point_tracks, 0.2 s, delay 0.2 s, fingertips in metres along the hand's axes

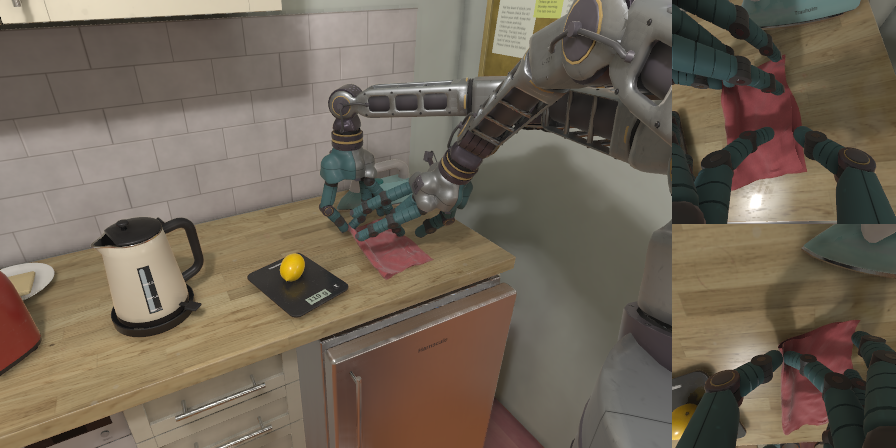R 36 -4 1231, 3 87 49, 93 -20 31, 0, tips 0 -16 232, 37 124 232, 0 11 235, -37 124 232. L 209 16 1158, -28 58 76, 94 3 33, 33, tips 0 32 232, 37 -164 207, 0 -29 234, -37 -164 206. Camera 640, -3 -88 -48
0: (346.9, 184.0, 1.173)
1: (344.3, 222.4, 1.228)
2: (350.6, 221.1, 1.234)
3 thumb: (0.000, -0.016, 0.232)
4 index: (0.037, 0.124, 0.232)
5 middle: (0.000, 0.011, 0.235)
6 ring: (-0.037, 0.124, 0.232)
10: (430.8, 201.4, 1.066)
11: (419.4, 228.9, 1.166)
12: (402.4, 228.4, 1.149)
13 thumb: (0.000, 0.032, 0.232)
14 index: (0.037, -0.164, 0.207)
15 middle: (0.000, -0.029, 0.234)
16 ring: (-0.037, -0.164, 0.206)

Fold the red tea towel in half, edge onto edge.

3 thumb: (0.000, 0.008, 0.220)
5 middle: (0.000, -0.024, 0.216)
10: (423.3, 201.8, 1.054)
11: (420.9, 229.7, 1.162)
12: (387.9, 231.0, 1.126)
13 thumb: (0.000, 0.058, 0.232)
15 middle: (0.000, -0.056, 0.234)
16 ring: (-0.037, -0.164, 0.207)
